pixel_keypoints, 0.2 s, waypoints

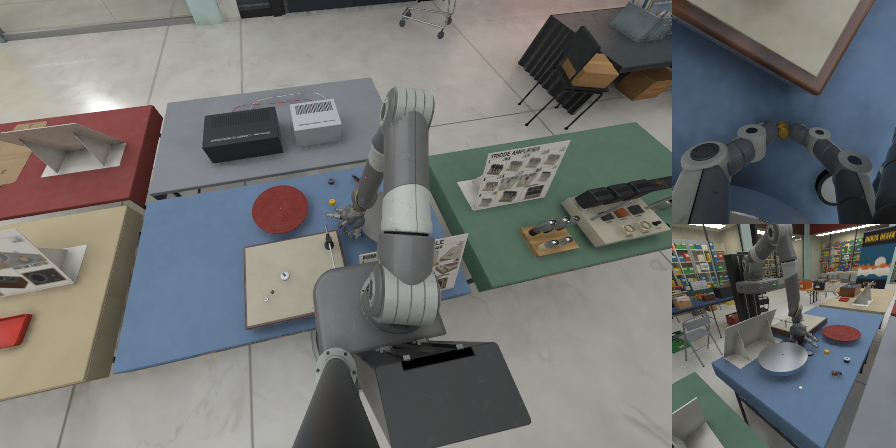R 55 32 1105, -20 51 84, -61 -73 30, 10, tips 0 -19 176, 30 121 160, 0 15 179, -30 121 160. Base. Head -10 63. Camera 1026, 0 -45 -89

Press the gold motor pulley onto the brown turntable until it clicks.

R517489501511510503509507499t500508496i500502498m500487494r500502498 B500500500
